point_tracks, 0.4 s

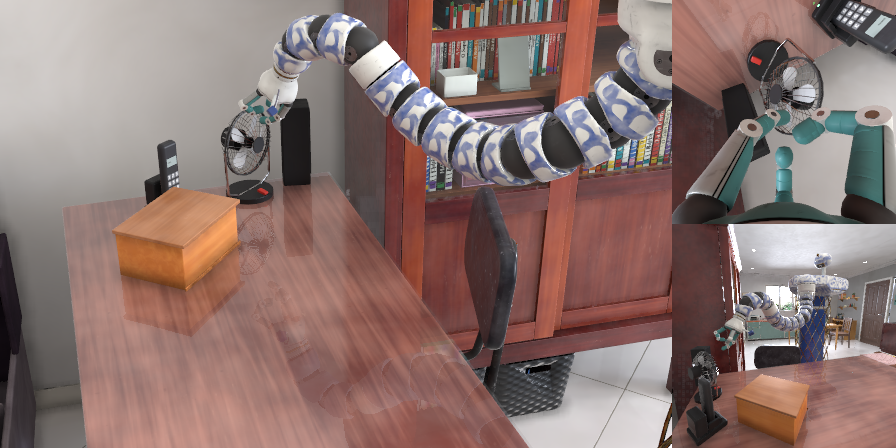R -164 -240 2130, -36 57 74, -73 -67 16, 9, tips 0 0 146, 16 9 109, -17 10 108. Camera 986, -1 -89 -46
0: (279.5, 81.2, 2.041)
1: (267.4, 121.4, 2.128)
2: (258.2, 113.0, 2.133)
3: (0.000, 0.000, 0.146)
4: (0.016, 0.009, 0.109)
5: (-0.017, 0.010, 0.108)

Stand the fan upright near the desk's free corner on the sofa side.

0: (250.8, 61.1, 2.040)
1: (245.0, 102.2, 2.130)
2: (234.9, 94.6, 2.135)
3: (0.000, 0.000, 0.147)
4: (0.017, 0.009, 0.109)
5: (-0.017, 0.010, 0.109)
